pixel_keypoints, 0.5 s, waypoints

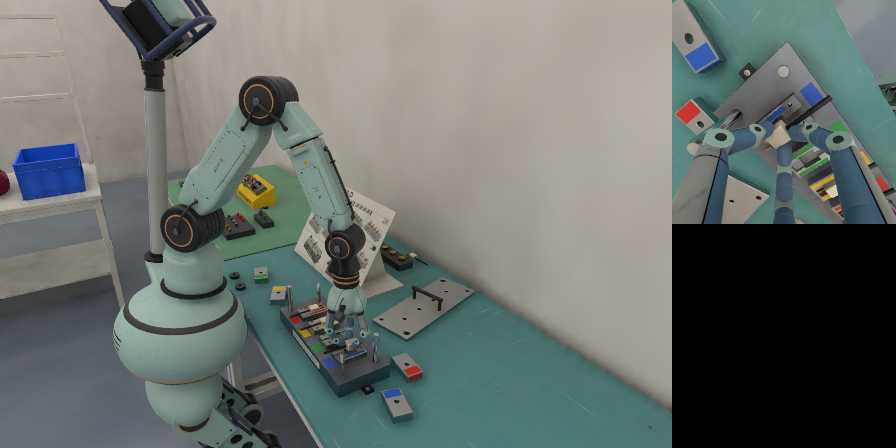R 29 278 1092, 3 95 32, -75 -19 64, 19, tips 0 -22 146, 12 8 145, -13 8 144. Base. Camera 765, -2 -92 -39

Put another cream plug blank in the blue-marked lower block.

R509610493514677503507671495t500515493i497489496m500490497 B500500500
